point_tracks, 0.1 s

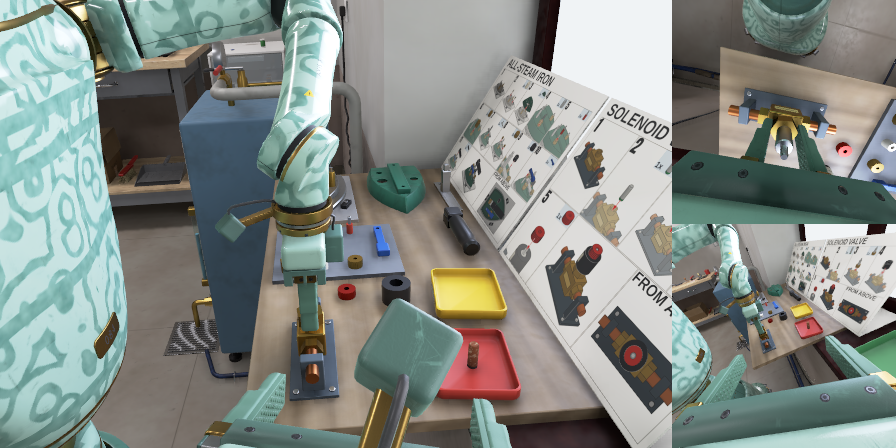R 22 107 297, 18 -9 98, 98 7 -17, 110. L -33 110 655, 4 90 44, -3 -44 90, 33. Camera 465, -5 -89 -45
0: (335.8, 563.4, 0.179)
1: (263.9, 394.4, 0.308)
2: (489.6, 425.3, 0.286)
10: (302.6, 224.8, 0.601)
11: (309.0, 297.6, 0.678)
12: (308.5, 322.4, 0.631)

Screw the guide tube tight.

0: (335.0, 562.5, 0.179)
1: (263.5, 394.1, 0.308)
2: (489.1, 424.7, 0.286)
10: (302.0, 224.6, 0.602)
11: (312.2, 305.3, 0.663)
12: (304.4, 313.9, 0.647)
